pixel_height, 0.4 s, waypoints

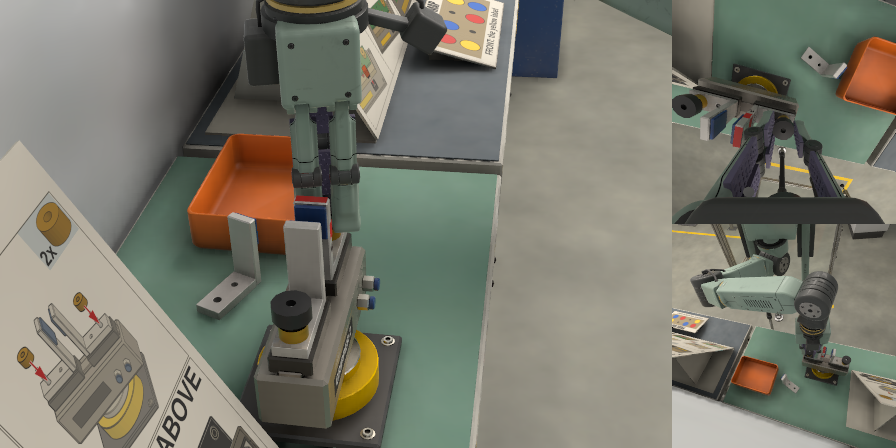R -25 388 611, 0 100 0, -7 0 100, 24. Camera 523, -3 56 83, 100 5 0

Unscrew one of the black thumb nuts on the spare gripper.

R325196135500408500476
